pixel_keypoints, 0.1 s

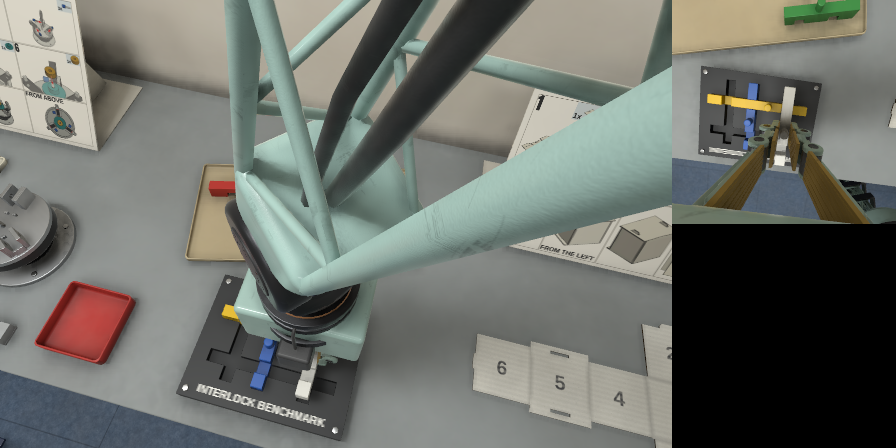R -31 172 585, -3 49 87, 97 23 -9, 17. Base. Camera 688, 3 -49 -87

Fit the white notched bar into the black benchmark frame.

R475648516470681512484687515 B500500500
